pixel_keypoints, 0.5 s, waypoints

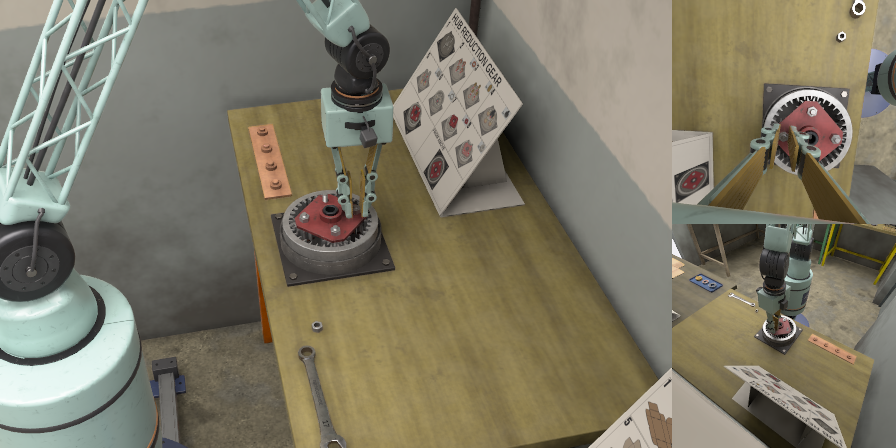R 39 -40 1645, 1 76 65, -99 9 -9, 17. Camera 1938, -1 -76 -65

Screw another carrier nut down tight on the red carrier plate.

R519392500532466501506470499
